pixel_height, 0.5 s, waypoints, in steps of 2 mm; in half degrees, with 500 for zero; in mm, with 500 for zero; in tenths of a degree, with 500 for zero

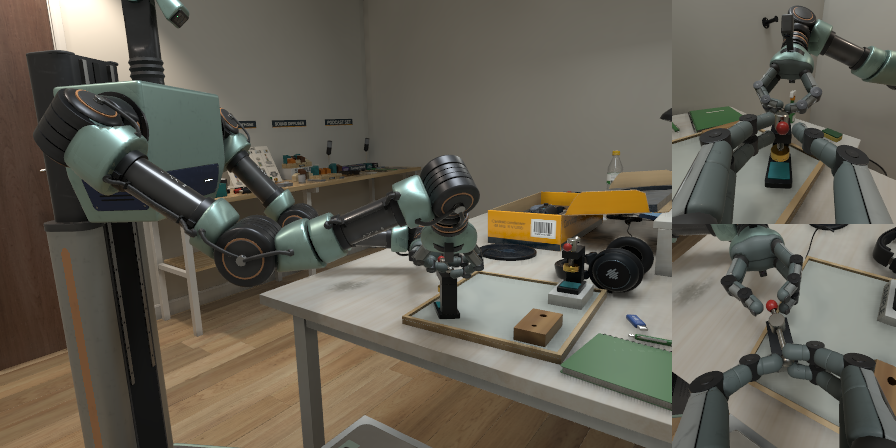R 193 256 807, 15 75 65, 98 0 -22, 2, tips 0 -10 129, 12 7 129, -12 11 132. L 194 254 880, -3 -5 -100, -100 0 3, 18, tips 0 17 145, 12 -18 147, -12 -18 147. Base. Camera 1108, -1 19 98, 100 6 0

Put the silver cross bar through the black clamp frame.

R447270426500500500506t500496500i500504500m500504500 L438257428500500500498t500501500i500502500m500502500 B500500500
